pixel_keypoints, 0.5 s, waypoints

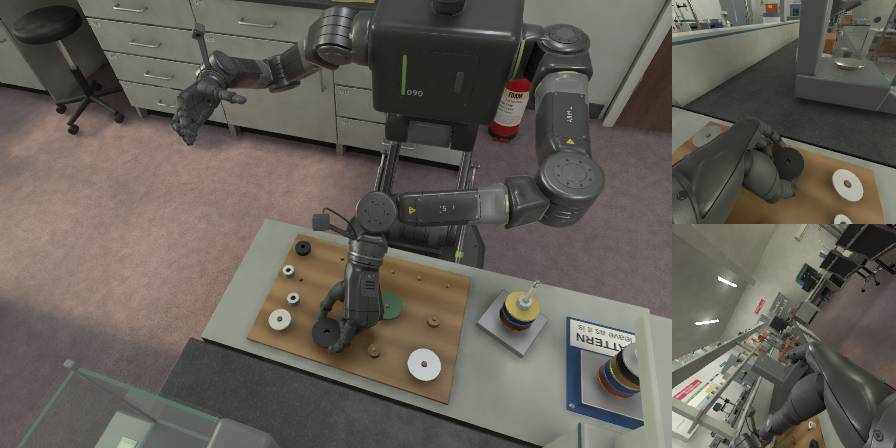R -228 -207 776, 63 48 -61, -76 52 -39, 96, tips 15 -12 123, 21 106 124, 4 106 125, -13 107 122, -28 104 102. L -13 185 721, -51 67 54, -30 -73 61, 31, tips 15 -14 124, 15 -78 125, 6 -44 65, -10 -41 58, -22 -41 53. Base. Camera 1513, -5 -62 -78

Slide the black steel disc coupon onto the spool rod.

R350305500404314501349352500 L581556438533617430544644442t500493499i501508499m500499499r499499499l500500500 B500501500
